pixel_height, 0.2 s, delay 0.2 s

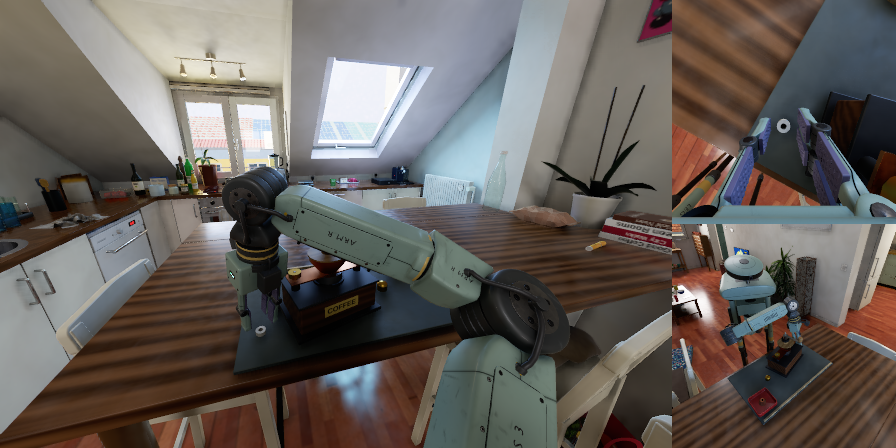R -148 302 349, -16 97 16, 70 0 71, 34. Base. Head 13 19. Camera 352, 0 32 95, 100 0 0

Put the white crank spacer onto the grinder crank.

R258322029500499500500 B500500500
